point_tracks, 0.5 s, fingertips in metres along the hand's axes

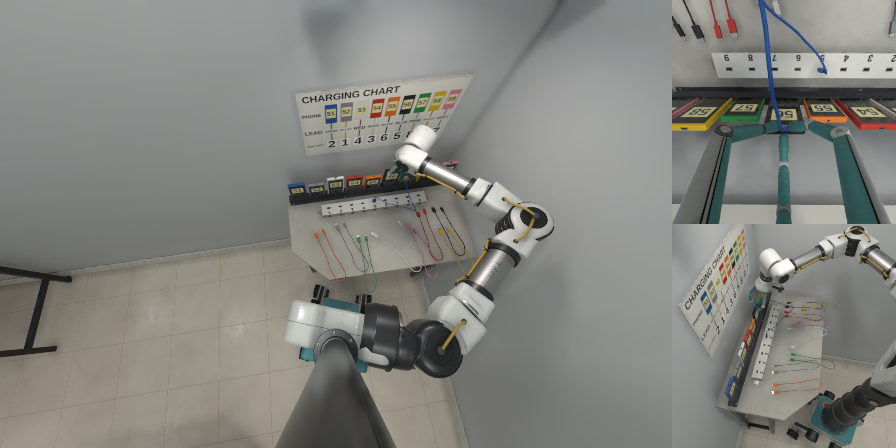R 254 -230 1072, -3 10 99, -93 -37 0, 11, tips 0 -12 199, 10 6 199, -10 5 198. Base. Camera 1099, 0 -36 -93
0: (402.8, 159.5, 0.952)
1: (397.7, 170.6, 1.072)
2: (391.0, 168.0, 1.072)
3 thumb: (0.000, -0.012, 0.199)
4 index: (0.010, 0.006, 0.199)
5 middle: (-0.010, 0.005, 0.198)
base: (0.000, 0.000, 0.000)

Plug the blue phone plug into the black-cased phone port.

0: (404.0, 164.2, 0.950)
1: (396.3, 166.6, 1.069)
2: (392.1, 164.7, 1.067)
3 thumb: (0.000, -0.008, 0.198)
4 index: (0.006, 0.001, 0.197)
5 middle: (-0.009, 0.005, 0.197)
